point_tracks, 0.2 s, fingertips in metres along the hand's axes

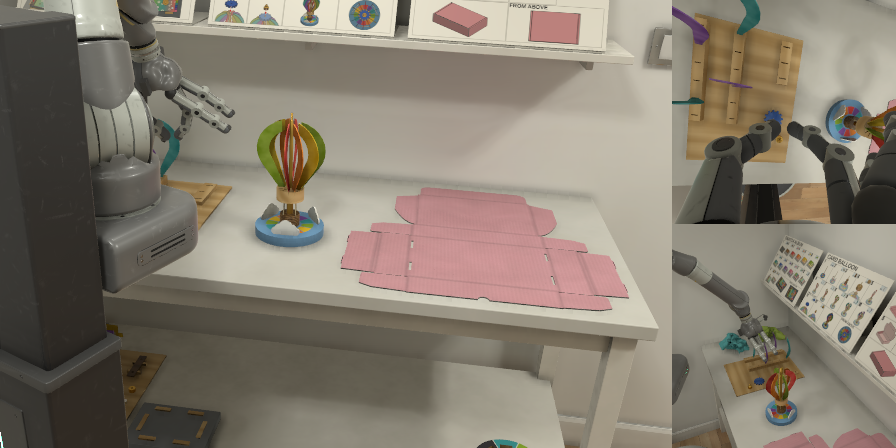R -350 -197 1517, 13 76 63, 99 -9 -10, 7, tips 0 -16 176, 30 124 156, 0 14 178, -30 125 157. Base. Camera 666, 5 -91 -41
0: (153.3, 79.5, 1.441)
1: (163.6, 130.5, 1.519)
2: (176.0, 129.2, 1.516)
3 thumb: (0.000, -0.016, 0.176)
4 index: (0.030, 0.124, 0.156)
5 middle: (0.000, 0.014, 0.178)
6 ring: (-0.030, 0.125, 0.157)
base: (0.000, 0.000, 0.000)

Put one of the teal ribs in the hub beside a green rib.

0: (145.3, 82.4, 1.440)
1: (151.4, 132.3, 1.520)
2: (164.3, 130.0, 1.524)
4 index: (0.030, 0.124, 0.157)
6 ring: (-0.030, 0.126, 0.156)
